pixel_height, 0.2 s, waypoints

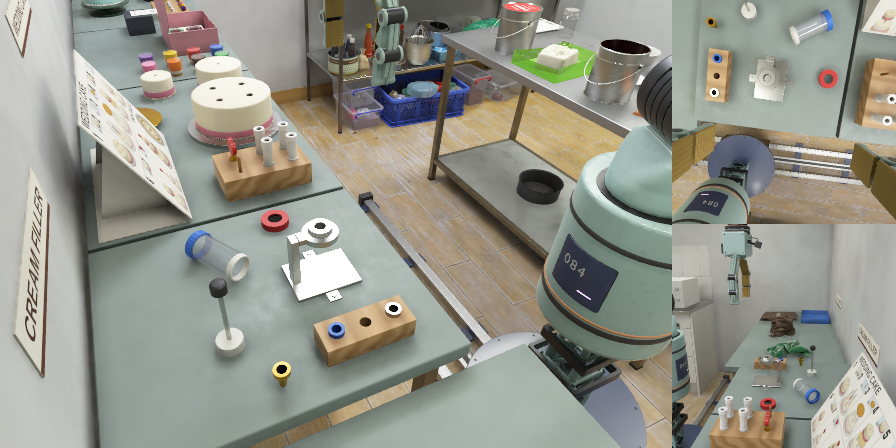R 33 266 738, 0 100 0, -41 0 91, 163. Camera 652, 0 63 78, 100 -1 0

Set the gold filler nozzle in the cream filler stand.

R350068381500500500460
